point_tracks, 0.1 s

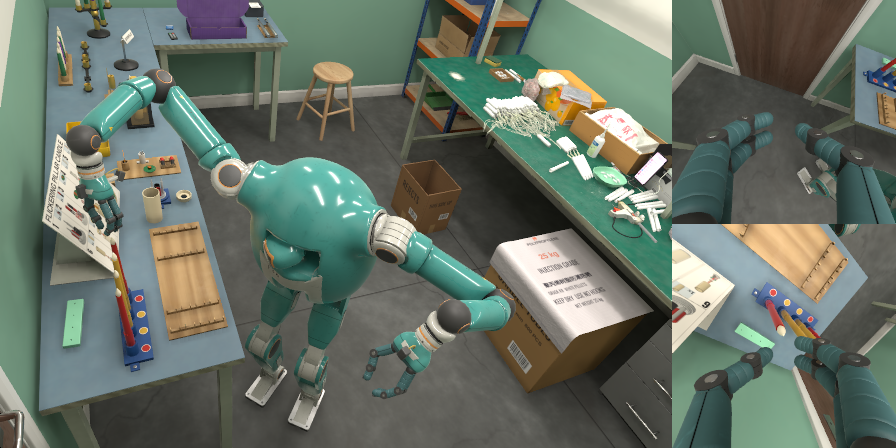R -594 6 1257, -3 85 52, 87 28 -41, 23, tips 0 -21 145, 12 19 147, -12 19 146. L 87 356 1093, -71 67 20, -55 -71 44, 24, tips 0 21 145, 12 -20 146, -12 -20 146. Base. Camera 1260, 14 -72 -67
0: (93.8, 183.5, 1.195)
1: (98.8, 223.0, 1.266)
2: (110.1, 227.6, 1.248)
3: (0.000, -0.021, 0.145)
4: (0.012, 0.019, 0.147)
5: (-0.012, 0.019, 0.146)
10: (413.5, 348.5, 1.069)
11: (368.0, 373.5, 1.103)
12: (379.4, 390.2, 1.084)
13: (0.000, 0.021, 0.145)
14: (0.012, -0.020, 0.146)
15: (-0.012, -0.020, 0.146)
base: (0.000, 0.000, 0.000)

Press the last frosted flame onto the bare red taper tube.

0: (94.1, 183.2, 1.195)
1: (99.1, 222.7, 1.266)
2: (110.4, 227.3, 1.248)
4: (0.012, 0.020, 0.147)
10: (413.6, 348.5, 1.069)
11: (368.1, 373.5, 1.103)
12: (379.5, 390.2, 1.084)
